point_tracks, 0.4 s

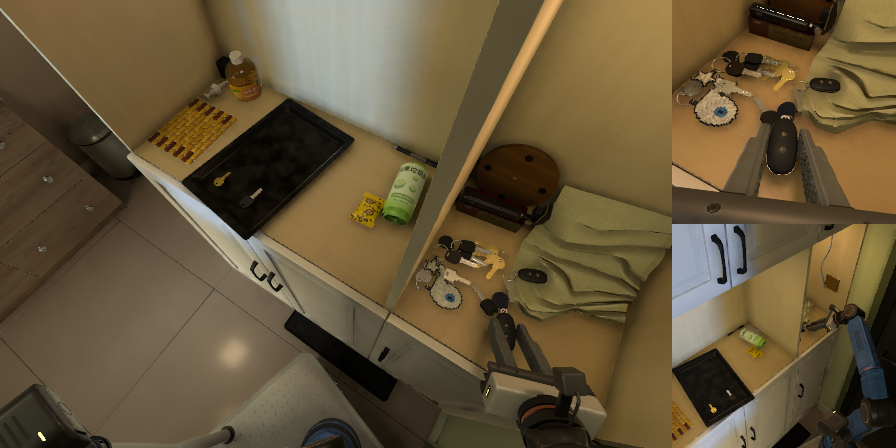R 299 185 555, 21 -33 92, 97 19 -16, 33. Camera 636, -5 -46 -88
0: (531.0, 384.6, 0.444)
1: (490.7, 325.9, 0.559)
2: (522.8, 333.2, 0.551)

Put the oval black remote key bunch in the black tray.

0: (549.6, 399.9, 0.380)
1: (504.3, 330.6, 0.493)
2: (536.2, 339.1, 0.486)
